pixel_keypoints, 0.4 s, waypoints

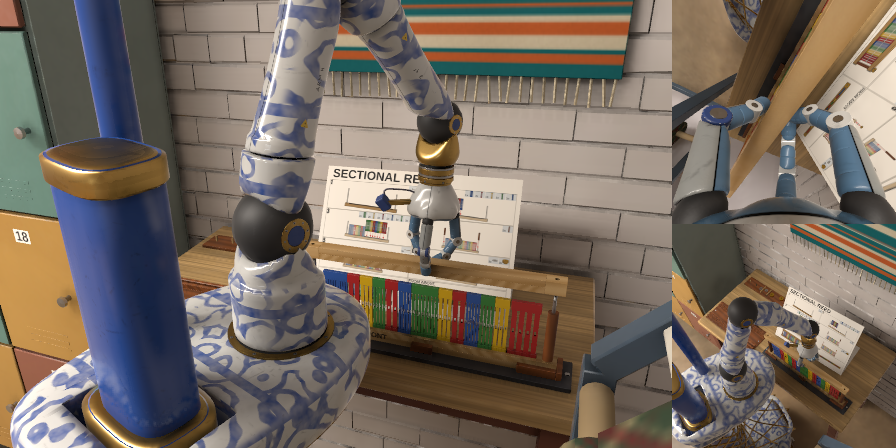R 167 68 1043, -1 94 34, 37 -31 88, 18, tips 0 -26 147, 7 11 141, -6 11 141. Base. Camera 664, -3 -92 -39

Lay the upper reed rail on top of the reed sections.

R596464503590562509593555496t500517493i498492497m503491497
